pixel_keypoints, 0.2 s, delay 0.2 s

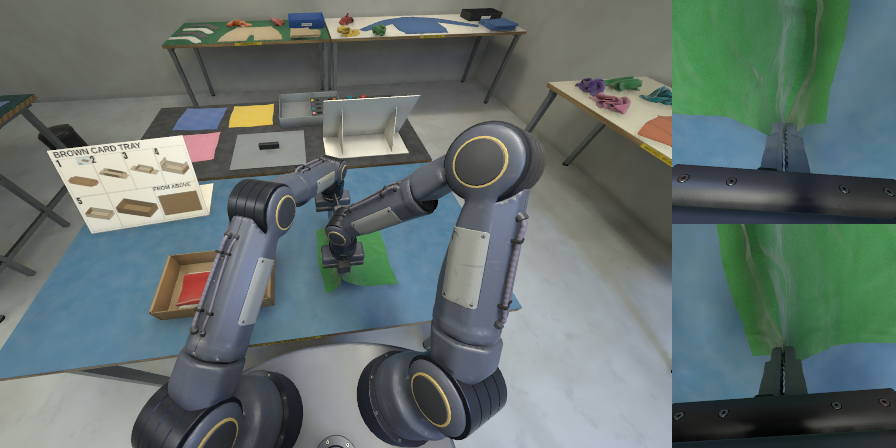R 17 144 722, 0 62 78, 99 -9 8, 2. L -12 -15 852, 0 63 78, -99 10 -8, 2. Base. Camera 736, 0 -62 -78

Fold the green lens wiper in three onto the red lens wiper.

R509530467505564472509563471 L497447474494486476503484477
